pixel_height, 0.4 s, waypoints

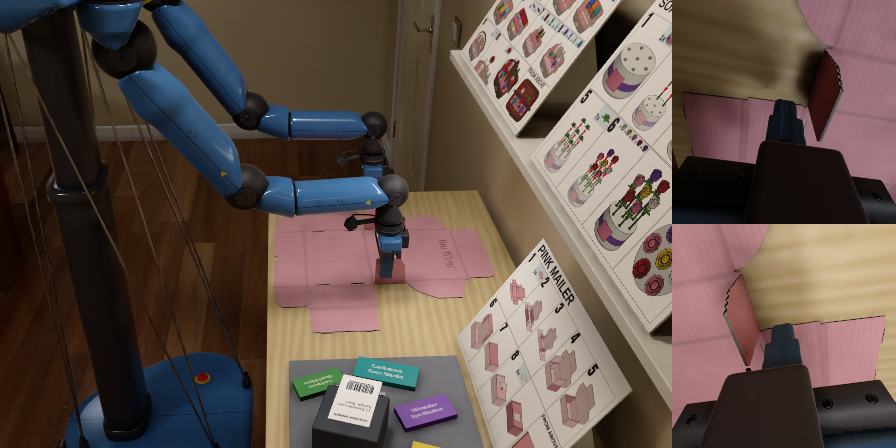R 131 981 1329, 0 100 3, 7 3 -100, 0. L 108 980 1655, 0 100 -3, 7 -3 -100, 0. Base. Camera 1049, 1 54 84, 100 -1 0

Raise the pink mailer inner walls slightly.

R355312059497500500500 L335181059504500500501 B500500500
